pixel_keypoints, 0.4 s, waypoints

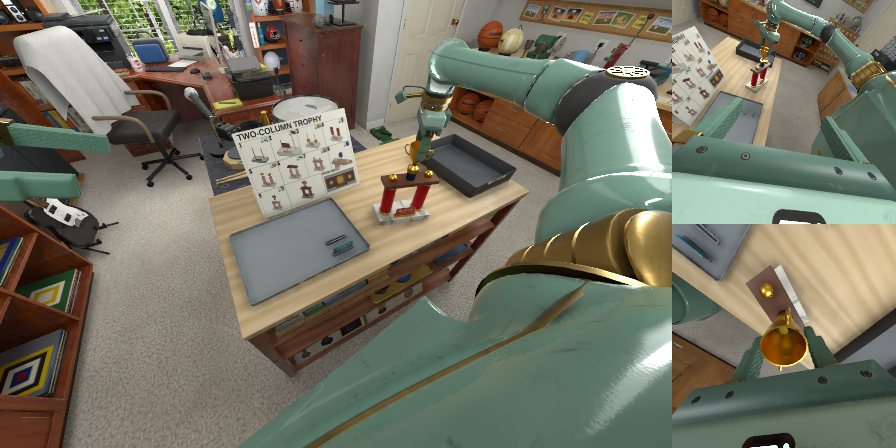R 242 -214 650, -2 65 76, 14 -75 65, 55. L -269 -66 235, 85 -5 53, 47 56 -69, 110. Camera 621, 0 -65 -76

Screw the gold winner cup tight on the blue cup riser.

R596324500582398506581381495 L088382499
